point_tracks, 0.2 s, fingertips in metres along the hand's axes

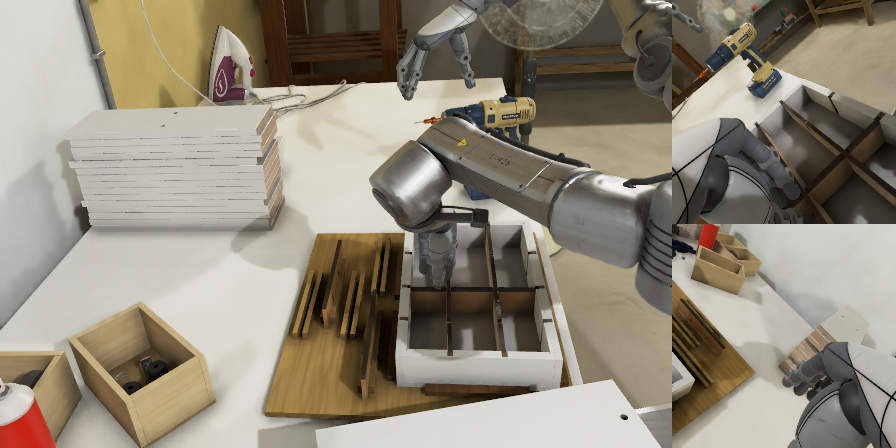R 193 -254 1203, 9 86 50, -99 15 -8, 104, tips 9 -10 133, 25 112 135, 7 113 135, -11 113 131. L 155 75 963, 10 86 50, -31 50 -81, 9, tips 17 -38 134, 25 -63 136, 7 -63 135, -11 -63 131. Base. Camera 676, -9 -86 -51
0: (438.2, 20.8, 1.143)
1: (470.9, 82.0, 1.208)
2: (406.3, 90.8, 1.198)
3 thumb: (0.009, -0.010, 0.133)
4 index: (0.025, 0.112, 0.135)
5 middle: (0.007, 0.113, 0.135)
6 ring: (-0.011, 0.113, 0.131)
10: (437.8, 202.4, 0.903)
11: (437.5, 278.6, 0.952)
12: (440.9, 267.8, 0.975)
13 thumb: (0.017, -0.038, 0.134)
14 index: (0.025, -0.063, 0.136)
15 middle: (0.007, -0.063, 0.135)
16 ring: (-0.011, -0.063, 0.131)
base: (0.000, 0.000, 0.000)

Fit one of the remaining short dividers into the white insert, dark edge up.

0: (438.2, 20.7, 1.143)
1: (471.0, 81.9, 1.209)
2: (406.3, 90.7, 1.198)
10: (422.9, 206.7, 0.896)
11: (426.0, 283.3, 0.944)
12: (422.9, 272.2, 0.969)
15 middle: (0.007, -0.062, 0.135)
